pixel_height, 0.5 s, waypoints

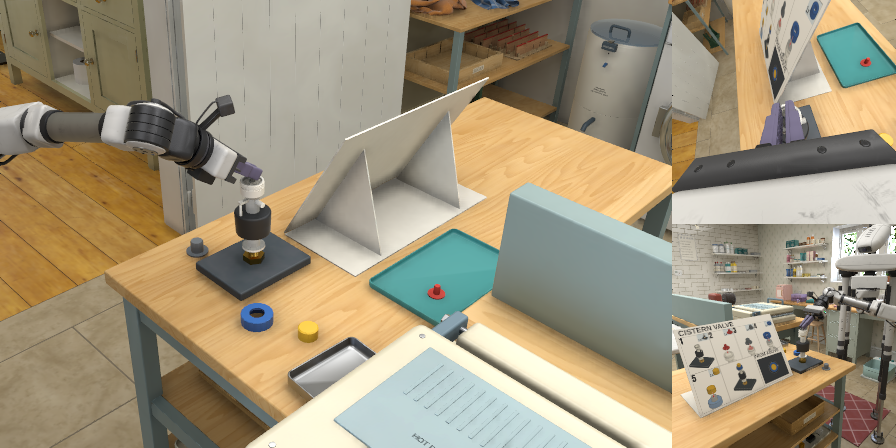R -120 641 1159, 61 59 53, 66 0 -75, 6. Base. Camera 845, 2 54 84, 100 -4 0

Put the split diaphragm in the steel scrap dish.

R250170204500500500494 B500500500
